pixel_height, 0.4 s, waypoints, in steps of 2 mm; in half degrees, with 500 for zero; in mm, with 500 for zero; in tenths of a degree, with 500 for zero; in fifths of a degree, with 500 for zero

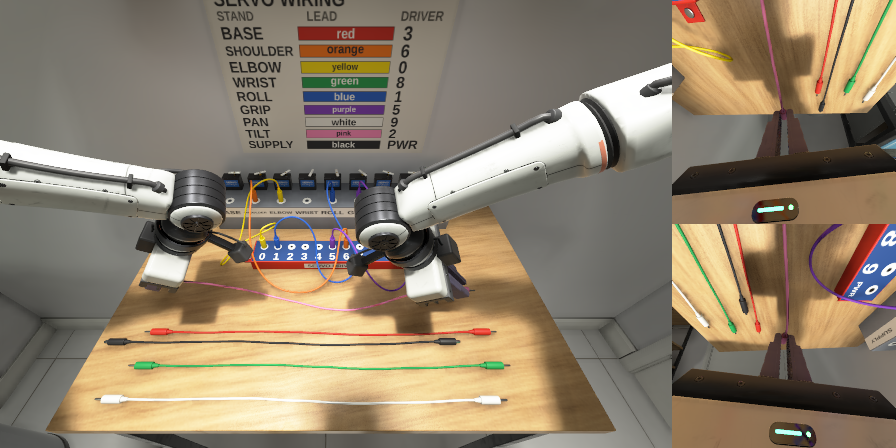R 217 432 266, 63 77 11, 3 -17 98, 11. L -324 431 281, -60 79 8, 3 13 -99, 11. Base. Head 0 46. Camera 1305, 0 72 70, 100 0 0

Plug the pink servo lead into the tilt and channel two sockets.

R465263461542509526489 L163259462531489463489 B500500500
